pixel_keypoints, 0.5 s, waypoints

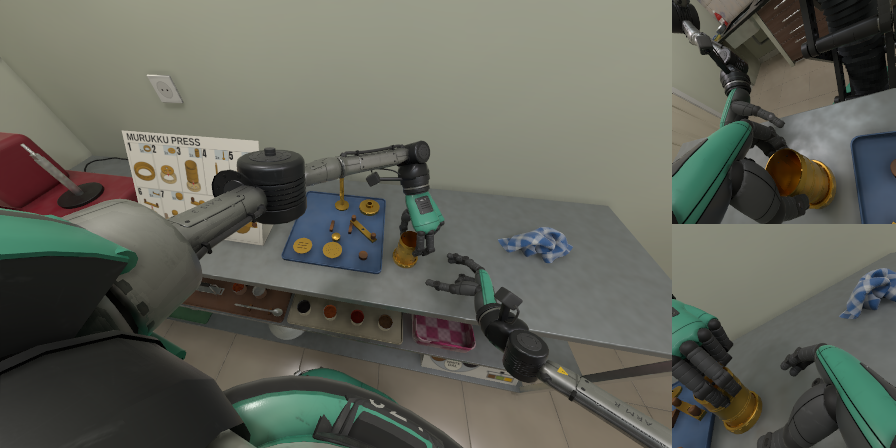R 266 117 560, -58 -16 80, 74 -52 43, 83, tips 15 -2 125, 24 96 125, 6 96 125, -10 40 66, -21 39 60. L 199 48 589, 5 65 75, -31 -71 63, 48, tips 21 -14 124, 23 -78 125, 4 -76 124, -10 -43 56, -22 -42 51. Base. Head 23 46. Camera 560, -3 -65 -76

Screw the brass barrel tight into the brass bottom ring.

R660595502595584508613552497t500514501i500493501m500493500r500500498l500501498 L584481511567515505578542514t500501500i500499500m500500501r500500500l500500500 B500500500
